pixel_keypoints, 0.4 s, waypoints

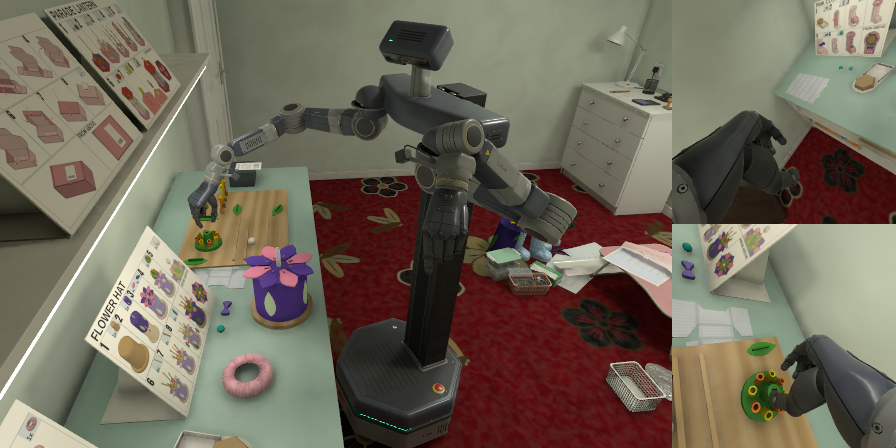R -445 -7 1526, 0 85 53, -65 40 -65, 20, tips 15 22 124, 15 71 125, 6 43 74, -10 40 66, -21 39 60. L 185 68 862, -1 85 53, 31 -50 81, 26, tips 15 -18 125, 15 -75 126, 6 -44 74, -10 -40 66, -22 -39 60. Base. Camera 1730, 0 -85 -53

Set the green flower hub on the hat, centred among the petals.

R363449513376491514363499511t500498500i500502500m500500501r500500501l500500500 L601470500595540503592563497t500500500i500500500m500500499r500500500l500500500
